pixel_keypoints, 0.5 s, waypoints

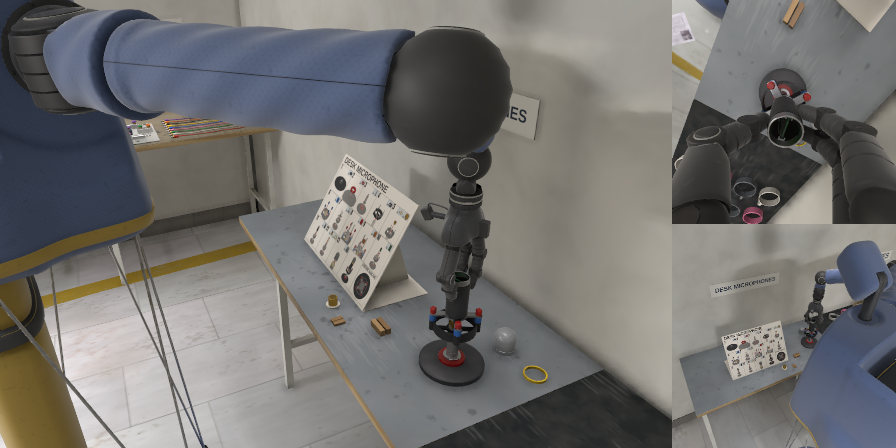R 245 120 1057, 3 89 46, 60 -39 70, 35, tips 0 -30 177, 15 27 178, -15 29 178. Base. Camera 797, -3 -89 -45

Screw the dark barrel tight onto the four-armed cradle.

R624508504611588519630586484t500512497i500491498m500491498 B500500500
